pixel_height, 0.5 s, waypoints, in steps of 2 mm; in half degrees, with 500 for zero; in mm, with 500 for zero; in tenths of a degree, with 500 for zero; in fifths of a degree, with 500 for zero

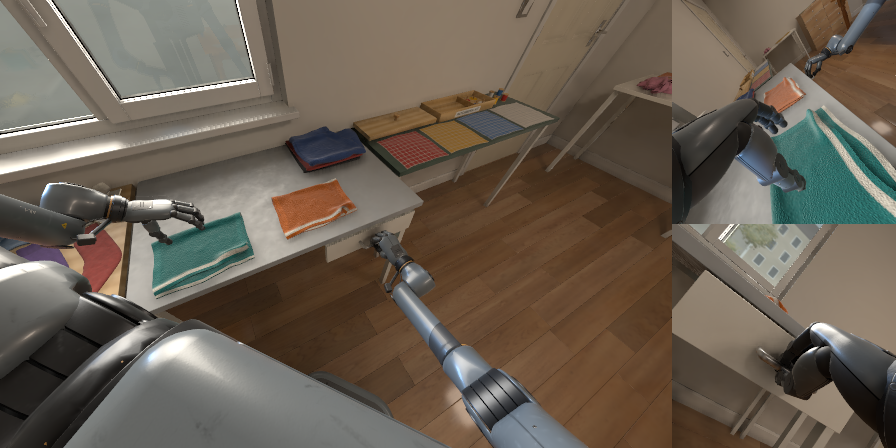R 146 694 483, -32 69 64, -30 -72 63, 0, tips 16 38 121, 24 52 123, 6 49 124, -13 56 121. L -433 505 390, 19 98 7, -86 20 -47, 80, tips 17 1 124, 28 -94 125, 6 -95 125, -17 -95 121. Base. Head 22 50. Camera 1371, 0 77 64, 100 0 0

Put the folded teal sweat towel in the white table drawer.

R379249342501500500500t506533482i498481489m500489493r500495498 L182231434500500500500t500500500i500499500m500500500r500500500 B500500500 E499500
